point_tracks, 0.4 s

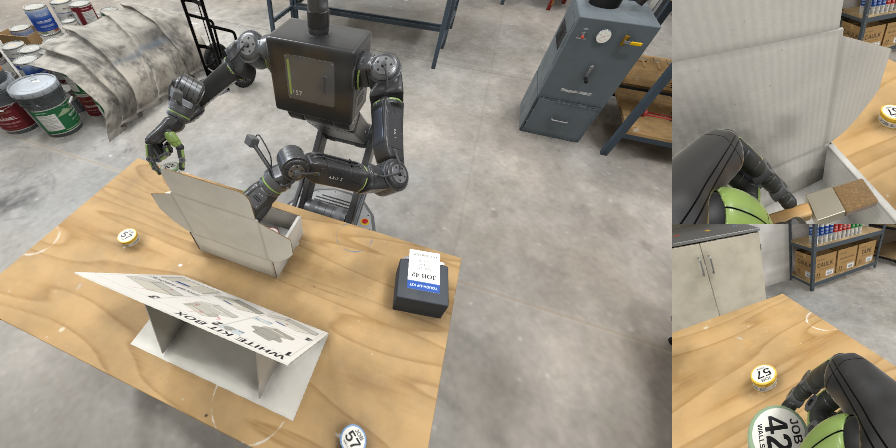R -464 -156 898, 17 95 25, -96 22 -18, 28, tips 15 16 124, 15 74 125, 6 45 63, -10 43 56, -22 42 51. L -260 -25 841, -50 29 82, 51 -66 54, 1, tips 17 -34 125, 16 -56 125, 6 -45 62, -11 -43 56, -22 -42 51. Base. Camera 767, 1 -62 -78
0: (155.0, 122.7, 0.868)
1: (177.6, 165.4, 0.902)
2: (159.3, 168.8, 0.894)
3: (0.015, 0.016, 0.124)
4: (0.015, 0.074, 0.125)
5: (0.006, 0.045, 0.063)
6: (-0.010, 0.043, 0.056)
7: (-0.022, 0.042, 0.051)
10: (248.0, 197.1, 0.742)
11: (238.0, 210.6, 0.846)
12: (232.4, 215.9, 0.835)
13: (0.017, -0.034, 0.125)
14: (0.016, -0.056, 0.125)
15: (0.006, -0.045, 0.062)
16: (-0.011, -0.043, 0.056)
17: (-0.022, -0.042, 0.051)
base: (0.000, 0.000, 0.000)

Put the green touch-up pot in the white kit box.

0: (155.1, 122.6, 0.868)
1: (174.8, 165.8, 0.901)
2: (162.3, 168.1, 0.895)
3: (0.017, 0.045, 0.117)
4: (0.019, 0.046, 0.117)
10: (249.0, 203.4, 0.761)
11: (238.9, 216.1, 0.864)
12: (233.8, 221.0, 0.853)
13: (0.018, -0.048, 0.120)
14: (0.019, -0.043, 0.120)
